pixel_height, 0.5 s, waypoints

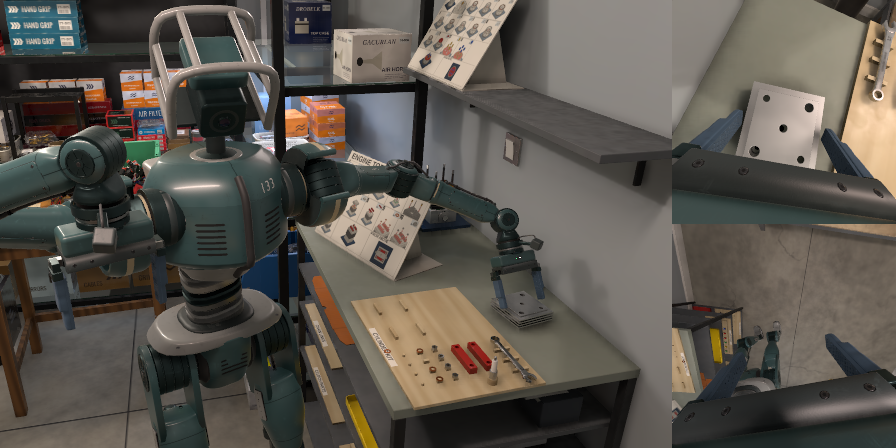R -289 424 701, 0 100 0, -82 0 -57, 110. L 492 794 1365, 21 86 -47, -92 0 -40, 110. Base. Camera 842, 0 40 92, 100 -1 0

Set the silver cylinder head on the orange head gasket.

L520307022501500499500 B500500500
